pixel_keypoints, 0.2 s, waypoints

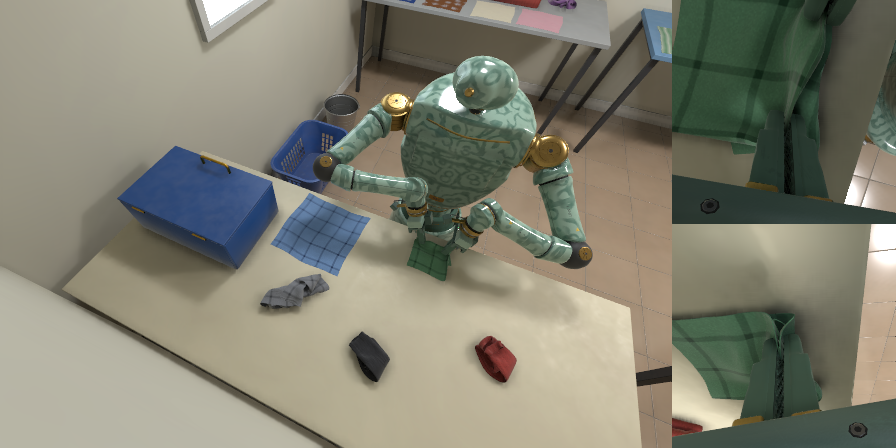R 307 55 1098, 29 79 54, 40 -61 68, 3. L 384 91 1074, -32 59 74, 40 -62 67, 3. Base. Camera 960, 1 -56 -83

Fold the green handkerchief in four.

R580481500583526497585517503 L630508499610531506607544492 B500500500
